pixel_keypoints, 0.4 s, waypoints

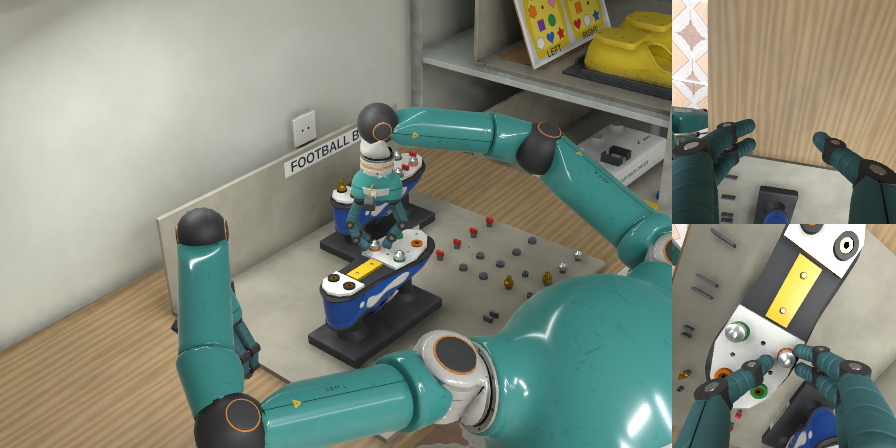R 74 29 1745, 1 86 51, -99 -7 14, 22, tips 0 -20 146, 12 19 146, -12 19 147. L -172 214 1441, 6 86 51, -81 -25 52, 62, tips 0 40 145, 12 -39 146, -12 -39 147. Base. Camera 1076, -5 -86 -50

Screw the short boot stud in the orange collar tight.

R540438499546524500532522499t500509500i500494500m500493500 L377612500365694501408722499t500500500i500500500m500500500 B500500500
